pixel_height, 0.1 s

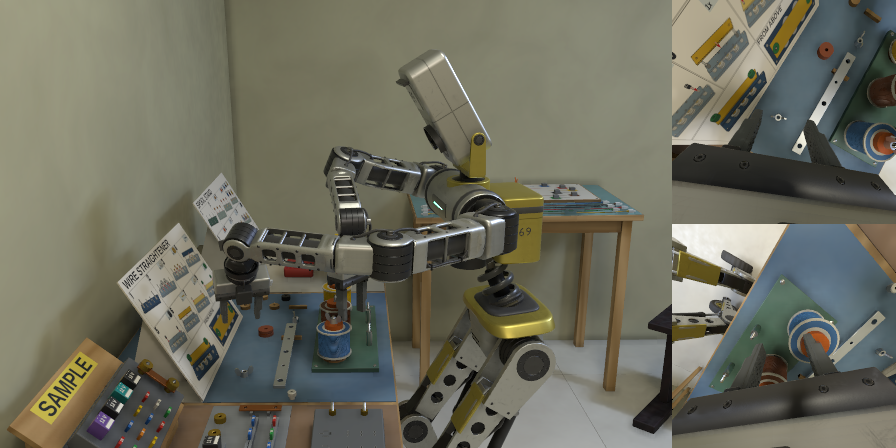R 22 615 1413, 0 100 0, -67 0 -75, 53. L -217 585 1337, -11 91 40, 96 0 28, 59. Base. Camera 733, -1 28 96, 100 2 0

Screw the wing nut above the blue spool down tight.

R346312119500500500501 L240314148 B500500500
